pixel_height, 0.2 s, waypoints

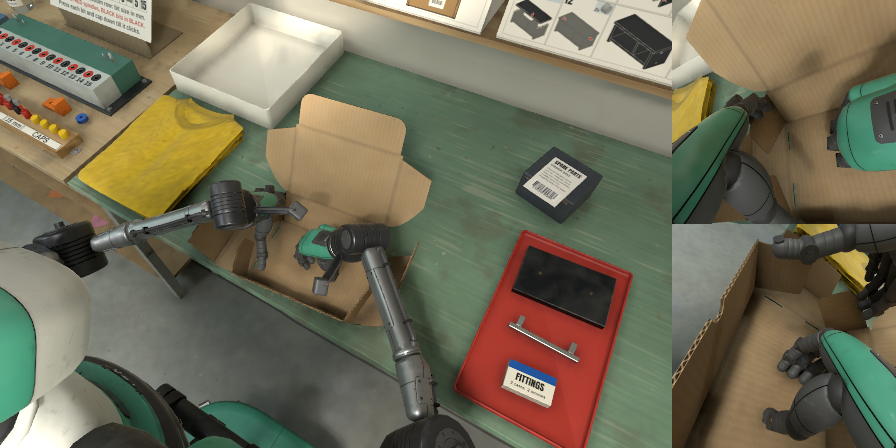R -81 820 438, 1 100 0, -81 1 58, 44, tips 15 18 125, 21 76 125, 4 76 125, -13 76 122, -27 78 110. L -171 751 479, -1 99 -14, -10 -14 -99, 96, tips 15 36 107, 21 -129 107, 4 -130 108, -12 -131 104, -31 -125 83. Base. Camera 838, -5 83 56, 100 6 0

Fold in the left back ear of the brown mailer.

R319272006500499501496t500503499m500500500r500500500l500500500 L269241081500501500500t500500500i500500501m501500500r500500500l500500500 B500500500
